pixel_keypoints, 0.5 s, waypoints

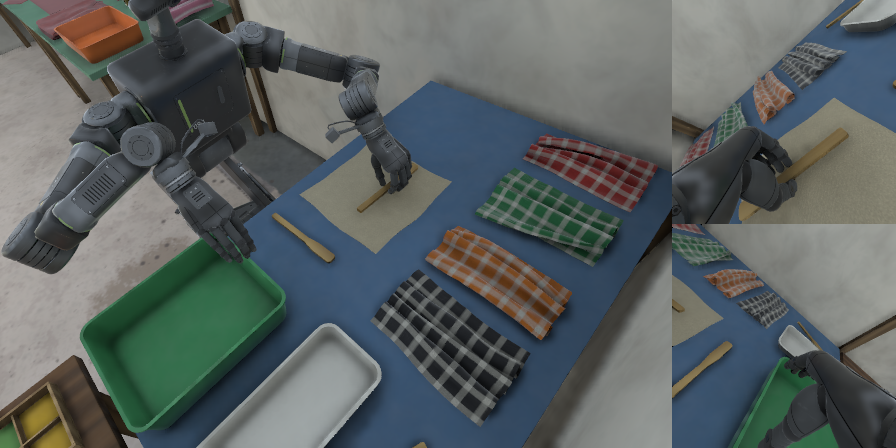R -212 21 748, 12 61 79, 74 47 -47, 96, tips 15 -12 123, 21 106 124, 4 106 125, -13 107 122, -28 104 102. L 132 -98 939, 12 61 79, -66 -54 52, 18, tips 15 -29 124, 21 -62 126, 4 -62 125, -12 -61 122, -27 -58 109. Base. Camera 740, -12 -61 -79

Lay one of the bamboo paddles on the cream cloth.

R372455500 L549401519546450513553456521t500483495i500509497m500507497r500501500l500500500
